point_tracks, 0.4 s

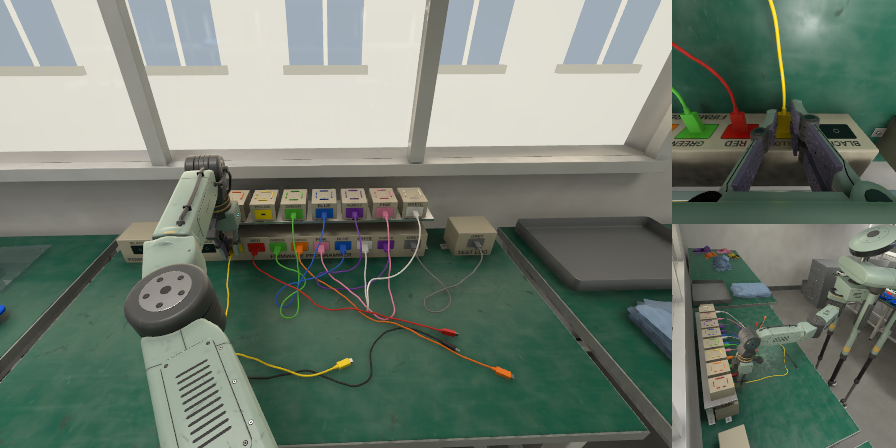R -280 68 829, -1 74 67, -100 1 -4, 16. Base. Camera 567, 0 -84 -54
0: (219.2, 214.4, 0.748)
1: (236.6, 248.5, 0.830)
2: (223.0, 248.7, 0.829)
base: (0.000, 0.000, 0.000)

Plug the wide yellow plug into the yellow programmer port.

0: (219.1, 214.5, 0.748)
1: (238.9, 248.4, 0.830)
2: (221.4, 248.8, 0.828)
